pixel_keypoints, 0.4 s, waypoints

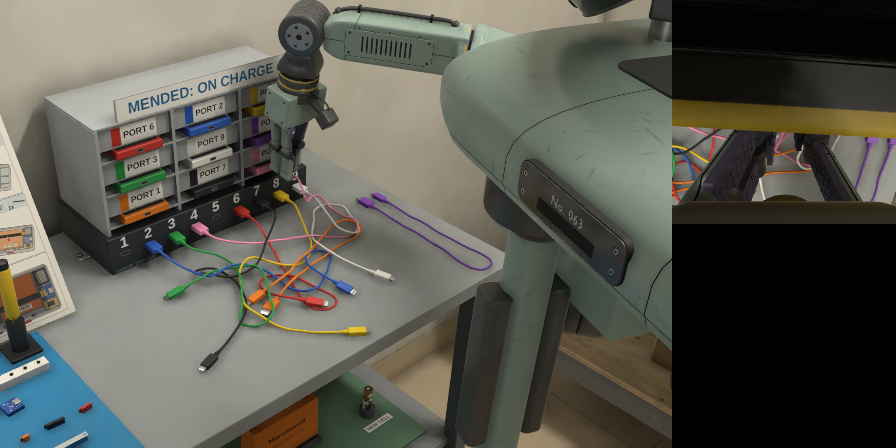R -81 -101 1382, -15 78 61, 70 -36 62, 12. Base. Camera 737, 2 -85 -52

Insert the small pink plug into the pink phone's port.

R455315506442409509451403503 B500500500
